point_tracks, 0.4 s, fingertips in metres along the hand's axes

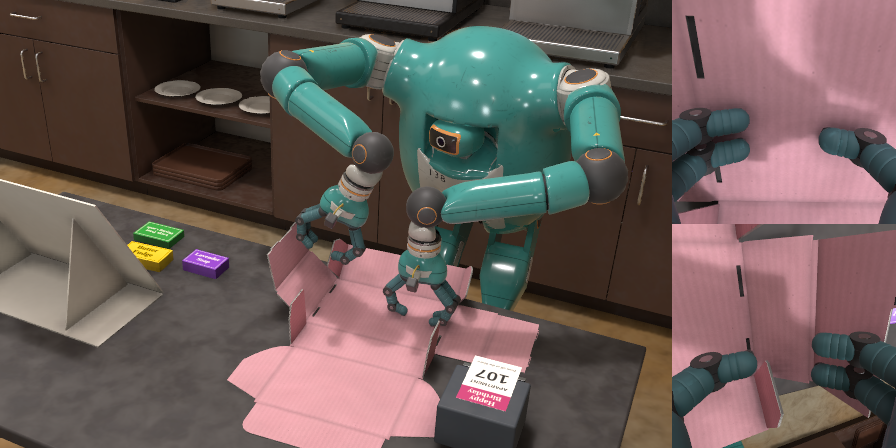R -27 53 1573, -39 75 54, -86 -51 9, 35, tips 0 -27 130, 12 26 131, -12 26 130. L 156 177 1571, -1 88 47, -92 -20 34, 45, tips 0 32 130, 12 -30 131, -12 -31 131. Base. Camera 910, 1 -88 -48
0: (345.8, 202.3, 1.509)
1: (333.3, 258.5, 1.571)
2: (308.1, 243.5, 1.576)
3 thumb: (0.000, -0.027, 0.130)
4 index: (0.012, 0.026, 0.131)
5 middle: (-0.012, 0.026, 0.130)
10: (421.9, 262.4, 1.515)
11: (401.5, 313.4, 1.583)
12: (434.7, 321.5, 1.560)
13 thumb: (0.000, 0.032, 0.130)
14 index: (0.012, -0.030, 0.131)
15 middle: (-0.012, -0.031, 0.131)
base: (0.000, 0.000, 0.000)

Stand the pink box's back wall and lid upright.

0: (323.8, 228.1, 1.442)
1: (314.2, 286.9, 1.502)
2: (287.4, 272.2, 1.508)
10: (422.6, 266.7, 1.520)
11: (401.2, 316.9, 1.589)
12: (436.6, 325.5, 1.565)
13 thumb: (0.000, 0.034, 0.132)
14 index: (0.012, -0.031, 0.131)
15 middle: (-0.012, -0.035, 0.135)
